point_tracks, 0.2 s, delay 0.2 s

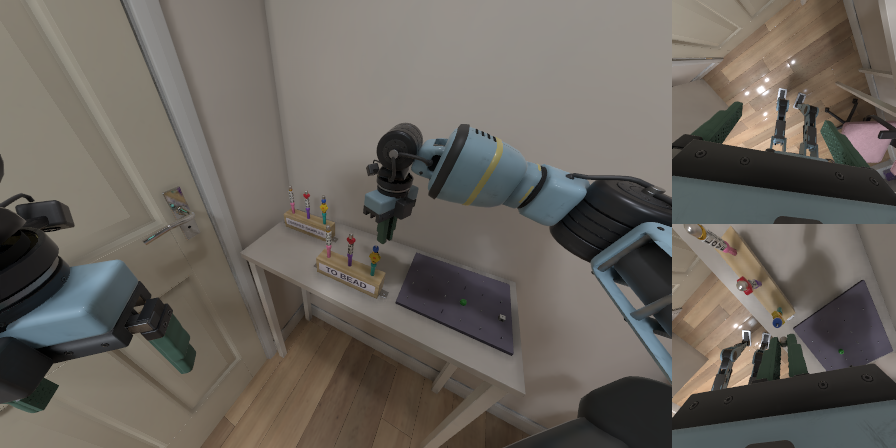R 115 29 525, 0 80 59, 81 -34 47, 11. L -211 144 213, 0 80 60, 97 -15 21, 110. Base. Camera 1340, 0 -80 -60
0: (391.7, 189.5, 0.454)
1: (379.2, 237.7, 0.518)
2: (388.6, 232.8, 0.533)
10: (2.3, 297.9, 0.142)
11: (188.9, 355.4, 0.227)
12: (28.5, 395.2, 0.200)
base: (0.000, 0.000, 0.000)

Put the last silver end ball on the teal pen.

0: (383.1, 192.6, 0.467)
1: (373.1, 239.5, 0.531)
2: (380.1, 233.9, 0.547)
10: (2.6, 297.7, 0.142)
11: (189.1, 355.3, 0.227)
12: (28.8, 395.0, 0.200)
